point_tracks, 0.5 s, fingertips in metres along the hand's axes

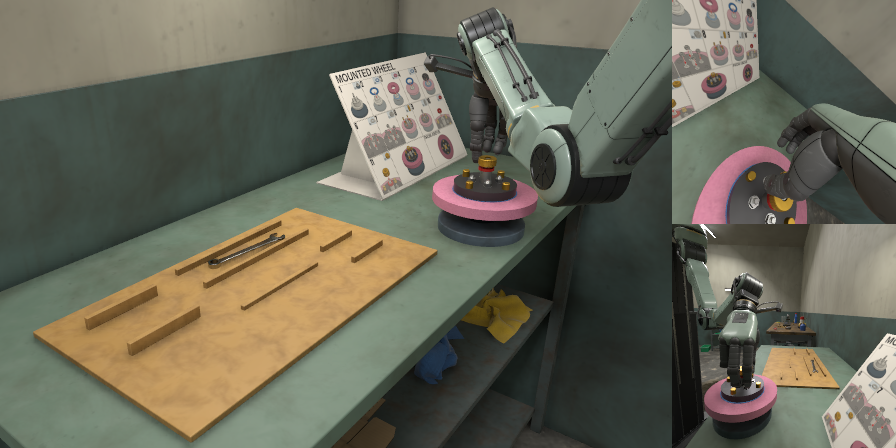R 299 -149 1169, 1 91 41, 57 -34 75, 51, tips 24 20 149, 31 89 150, 8 89 150, -13 48 80. Base. Camera 493, 0 -91 -41
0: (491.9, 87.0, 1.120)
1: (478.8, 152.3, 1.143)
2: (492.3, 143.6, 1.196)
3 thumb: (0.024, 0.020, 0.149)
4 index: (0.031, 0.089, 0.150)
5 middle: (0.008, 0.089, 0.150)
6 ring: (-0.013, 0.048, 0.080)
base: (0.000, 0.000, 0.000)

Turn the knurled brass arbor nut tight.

0: (502.3, 89.5, 1.100)
1: (496.8, 156.4, 1.121)
2: (493.9, 146.4, 1.179)
3 thumb: (0.016, 0.025, 0.148)
5 middle: (0.008, 0.090, 0.150)
base: (0.000, 0.000, -0.001)
